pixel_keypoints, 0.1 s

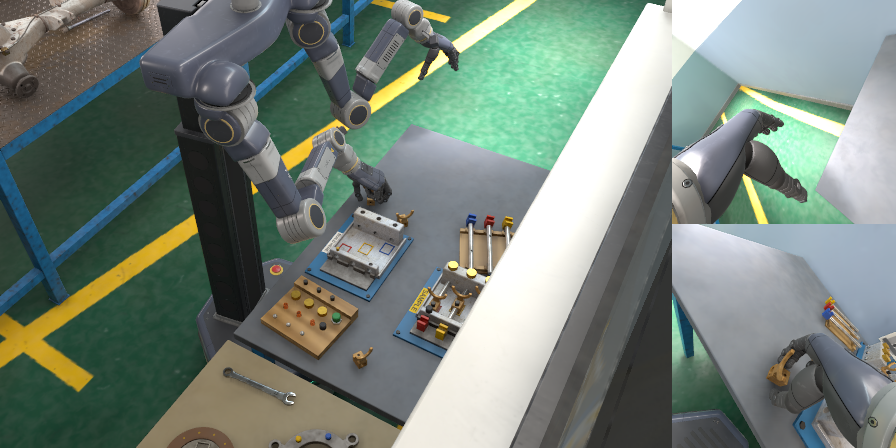R 99 -76 1954, 1 70 72, 100 3 -5, 42, tips 15 18 124, 24 75 126, 6 75 125, -10 40 66, -21 39 59. L 306 -455 2043, 1 70 71, -90 32 -30, 96, tips 15 12 123, 21 -106 124, 4 -106 125, -13 -107 122, -28 -104 102. Base. Camera 1358, -2 -70 -71

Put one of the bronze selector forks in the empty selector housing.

R534411500525459500542459500t500504500i500494500m500495500r500500500l500500500 L605217500 B500500500
